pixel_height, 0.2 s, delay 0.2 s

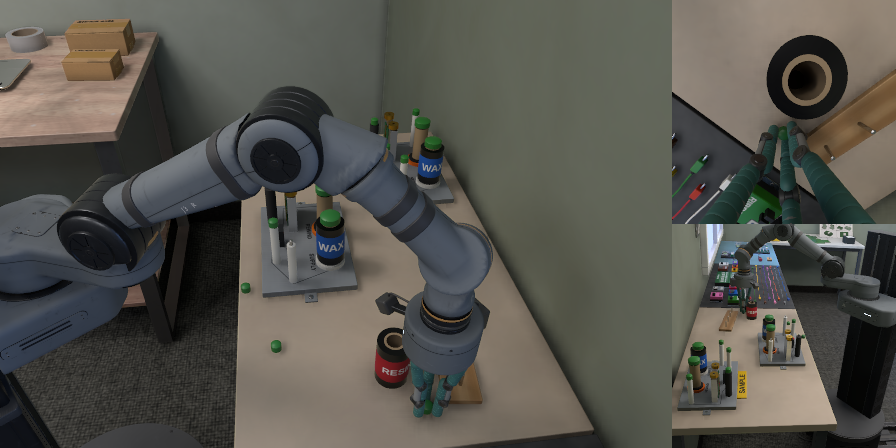R 141 704 448, 0 100 0, -3 0 100, 17. Base. Camera 718, 0 62 78, 100 0 0

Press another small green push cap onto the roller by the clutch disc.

R427400021500500500491 B500500500
